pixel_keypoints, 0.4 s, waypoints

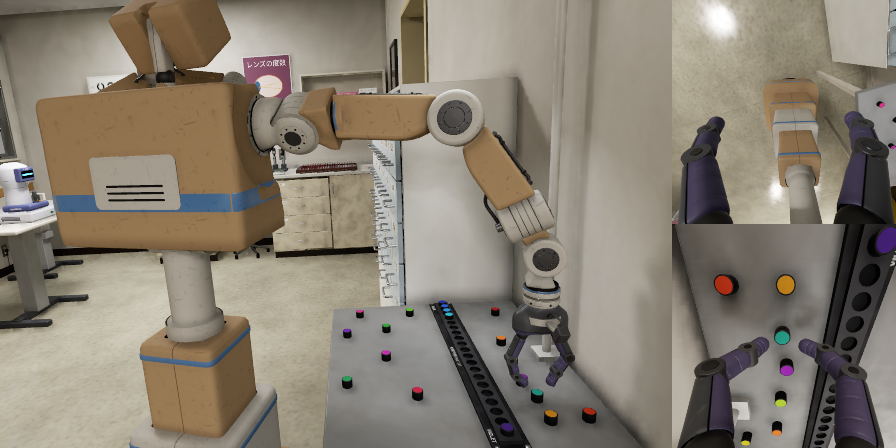R 363 279 821, 6 97 22, -100 5 4, 31, tips 0 -24 146, 0 24 146. L -266 -100 1371, 6 97 22, 96 1 -29, 126, tips 0 75 146, 0 -74 147. Base. Camera 523, -6 -97 -22

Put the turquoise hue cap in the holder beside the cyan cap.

R702656509715745508683747508t500500500i500500500 L407389500433449500390449500 B500500500
